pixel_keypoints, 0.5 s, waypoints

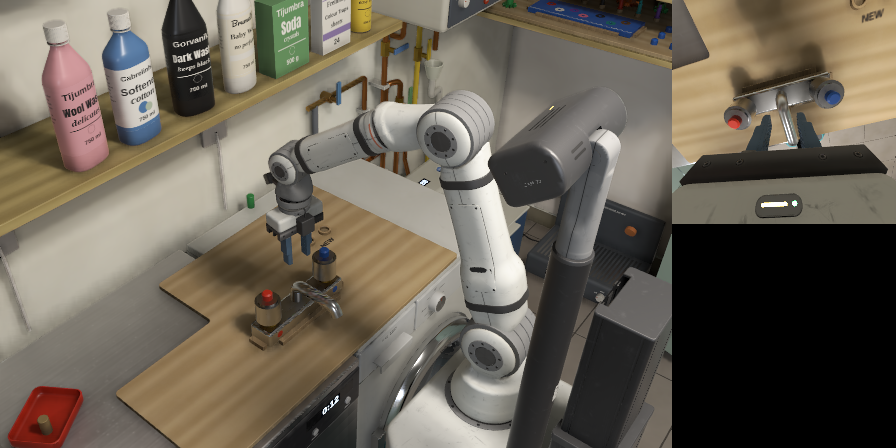R -81 61 1519, 1 80 61, 76 -40 51, 36. Base. Camera 1147, 0 -80 -61

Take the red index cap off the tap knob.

R426519469419597470441579471 B500500500
